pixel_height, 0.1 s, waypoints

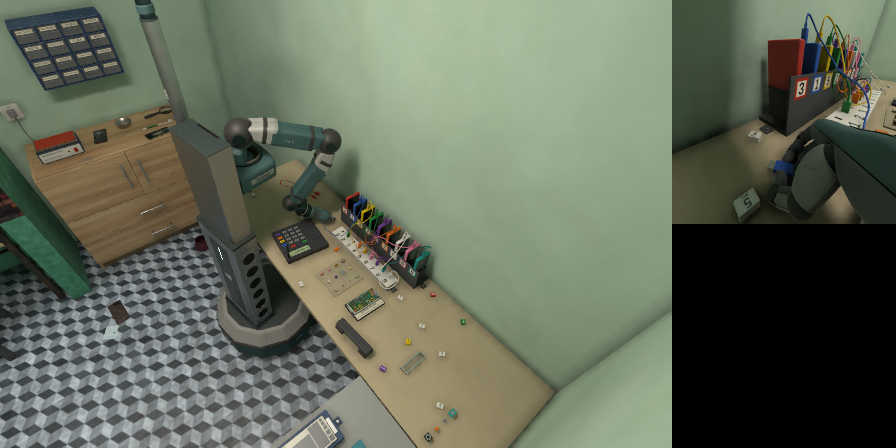R -23 1253 1230, 30 79 53, 87 -1 -49, 5, tips 18 33 106, 18 62 107, 7 43 70. Base. Camera 1249, 1 73 69, 100 -1 0

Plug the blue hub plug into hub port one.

R328216000508506496499t499500499i500500501m500500500 B500500500
